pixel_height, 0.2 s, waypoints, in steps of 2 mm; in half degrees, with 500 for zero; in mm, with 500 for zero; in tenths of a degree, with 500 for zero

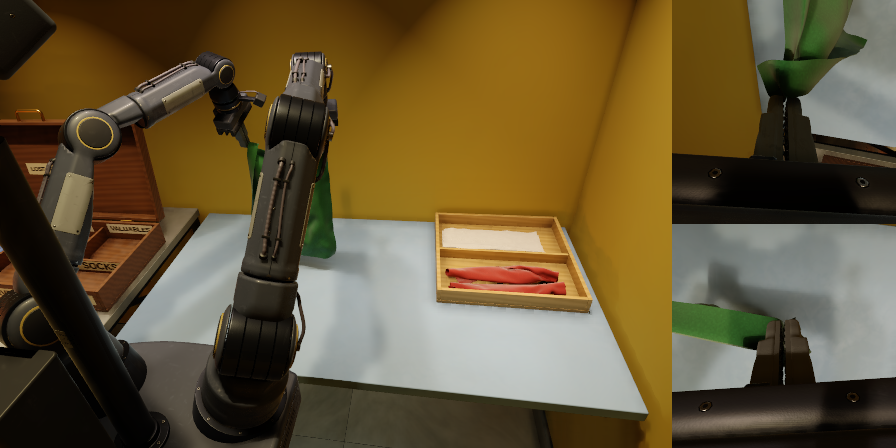R -78 448 1042, -2 93 37, 100 0 4, 2. L -276 448 1081, 6 93 36, -31 36 -88, 1. Base. Camera 1634, -4 56 83, 100 7 0

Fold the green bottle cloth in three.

R317142593500500500498 L243141593501515506499
